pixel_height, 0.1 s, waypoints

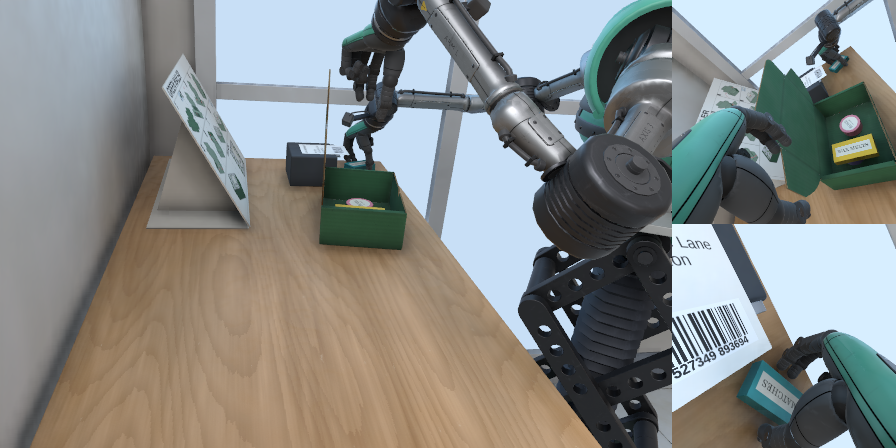R 99 436 1384, 18 98 12, -58 0 81, 58, tips 15 10 125, 24 84 126, 7 83 125, -10 41 66, -21 39 60. L 71 167 847, -5 98 17, 29 18 -94, 59, tips 15 -10 125, 24 -84 126, 7 -84 125, -10 -40 66, -21 -40 59. Base. Camera 454, 3 41 91, 100 -8 0

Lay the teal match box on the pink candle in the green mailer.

R359162018500501500491t500504500i500496500m500494500r500500500l500500500 L372101287500500500501t500500500i500499500m500500500r500500499l499500500 B500500500
